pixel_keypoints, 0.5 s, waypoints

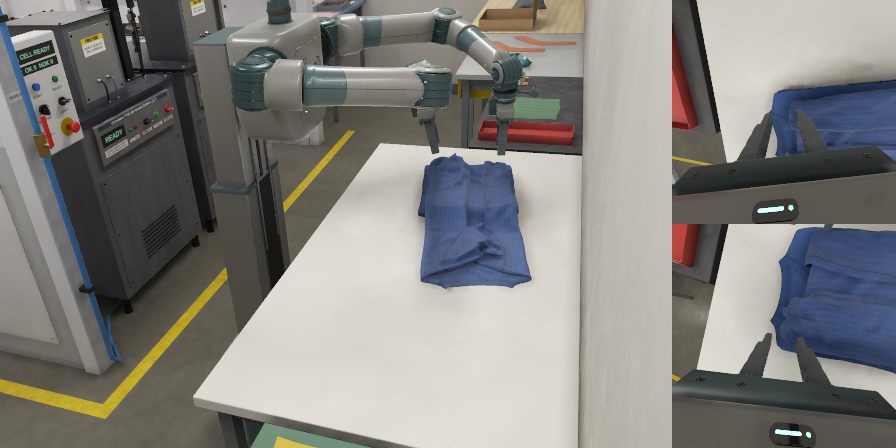R 320 -255 1959, 29 75 60, -14 65 -74, 45. L 520 -244 1913, 10 76 64, -14 65 -75, 45. Base. Camera 1687, -7 -87 -49

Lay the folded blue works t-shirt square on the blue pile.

R590329496598368496597384496 L666328496663387497662370497 B500501500
